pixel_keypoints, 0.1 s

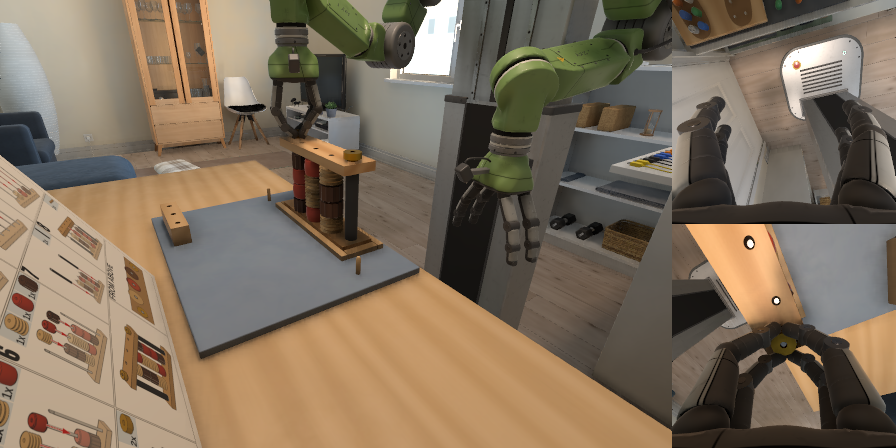R -79 -187 705, 0 90 43, -99 7 -14, 0, tips 19 -10 147, 18 6 145, -18 10 147, -18 -4 145. L 274 20 626, 0 90 43, -28 -41 87, 126, tips 18 74 147, 18 -74 147, -18 -74 147, -18 74 147. Base. Camera 1095, 0 -90 -43

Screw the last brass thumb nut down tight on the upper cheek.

R456260500467358501454359499t499502499i500504501m500498499r500496501 L666418500
